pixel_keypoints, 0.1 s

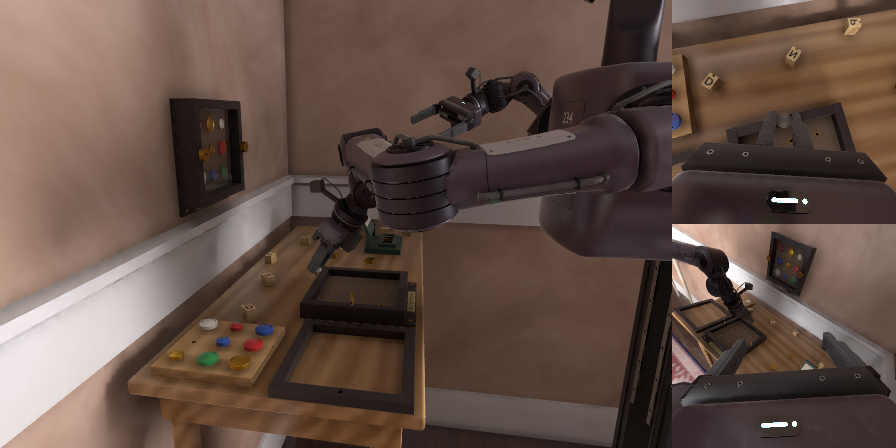R 235 -245 1102, -87 43 -24, -45 -51 73, 110. L -40 85 916, -48 75 46, 48 -21 85, 20. Base. Camera 383, 0 -97 -25

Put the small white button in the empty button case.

R629328500608368500577341500 L523495538498554528494558548 B500500500
